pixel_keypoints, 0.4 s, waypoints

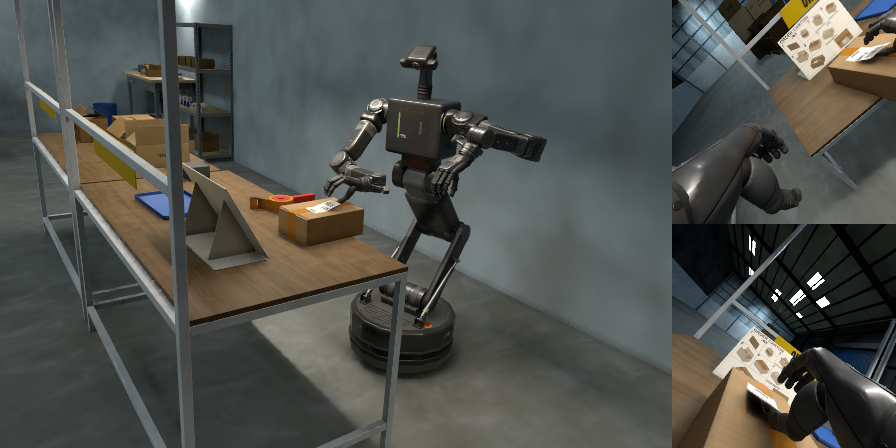R -13 -101 2035, -71 67 -21, -47 -68 -57, 37, tips 15 17 123, 21 69 125, 4 69 125, -12 69 121, -27 71 109. L 365 -105 1811, -11 95 28, 87 -4 48, 52, tips 15 -13 125, 21 -80 125, 4 -81 125, -13 -81 122, -27 -83 110. Base. Camera 1491, 5 -94 -32

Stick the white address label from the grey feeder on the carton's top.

R516409490501452495494442497t500504501i500500500m500500500r500500500l500500500 L612400500615452501597453498t500500500r500500500l500500500 B500500500
